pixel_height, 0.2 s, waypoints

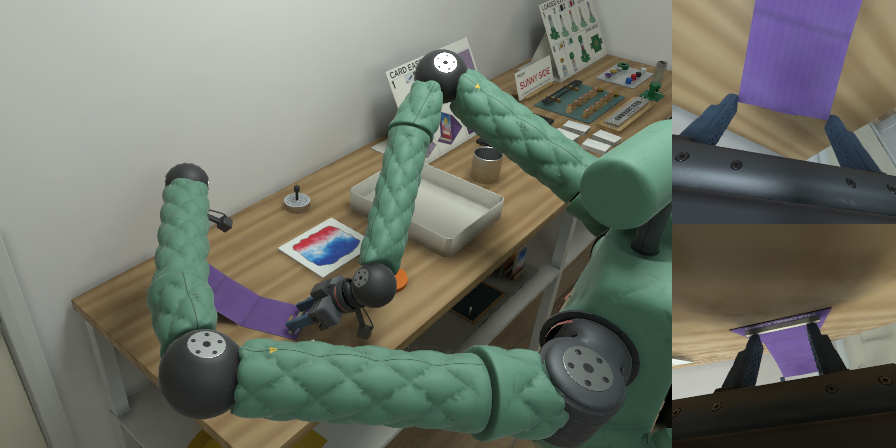R -71 945 1002, -74 62 25, -31 0 -95, 51. L -324 871 1086, -18 98 6, -31 0 -95, 99. Base. Camera 966, 1 58 82, 100 -1 0

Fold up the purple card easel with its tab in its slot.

R297316017499500499500 L185258109506501518494 B500500500
